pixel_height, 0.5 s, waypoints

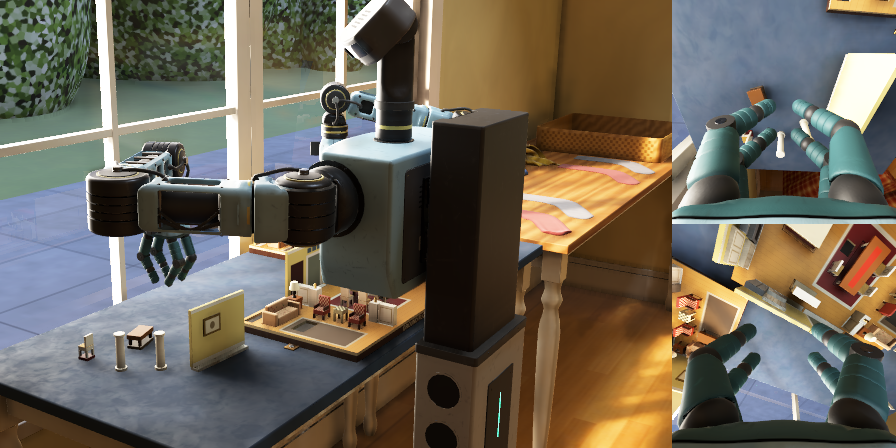R 0 471 1946, -1 100 0, -4 0 -100, 57, tips 19 -36 131, 19 37 131, -19 36 131, -19 -36 131. L -310 541 1582, 0 100 0, 87 0 -49, 16, tips 19 16 131, 19 -16 131, -19 -16 131, -19 16 131. Base. Camera 671, 0 27 96, 100 -1 0

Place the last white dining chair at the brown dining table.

R332194200500500500501t500500500i500500500m500500500r500500500 L079322066499495500499t500500500i500500500m500500500r500500500 B500500500
